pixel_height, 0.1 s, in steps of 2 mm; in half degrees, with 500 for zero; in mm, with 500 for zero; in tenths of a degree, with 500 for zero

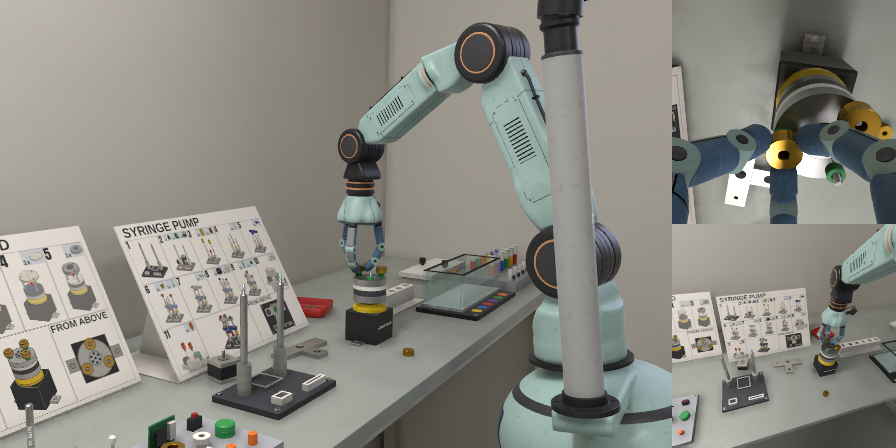R 52 282 1435, 0 100 0, 59 0 -80, 18, tips 0 -17 146, 15 9 146, -14 8 146. Base. Camera 1340, 0 13 99, 100 -1 0

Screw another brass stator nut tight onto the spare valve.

R358264529500504500484t500509496i489494495m510494495 B500500500
